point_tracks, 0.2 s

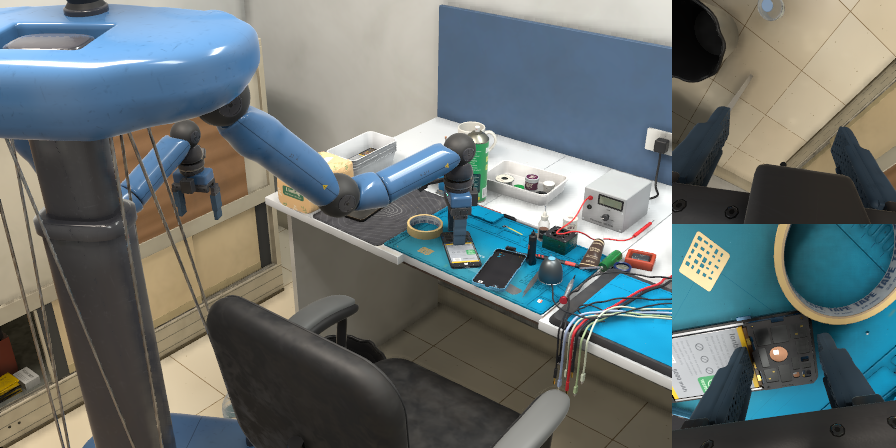R 294 22 1992, 4 87 49, -6 -48 87, 59. L -359 -32 2151, 8 86 50, -95 -9 31, 94. Base. Camera 1774, -4 -87 -49
0: (457.0, 188.1, 1.934)
1: (458.6, 240.0, 1.958)
2: (452.5, 224.2, 2.027)
10: (191.4, 170.2, 2.091)
11: (179.8, 209.0, 2.169)
12: (218.5, 212.8, 2.134)
base: (0.000, 0.000, 0.000)

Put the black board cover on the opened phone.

0: (456.9, 186.8, 1.932)
1: (458.6, 239.4, 1.954)
2: (452.1, 222.5, 2.026)
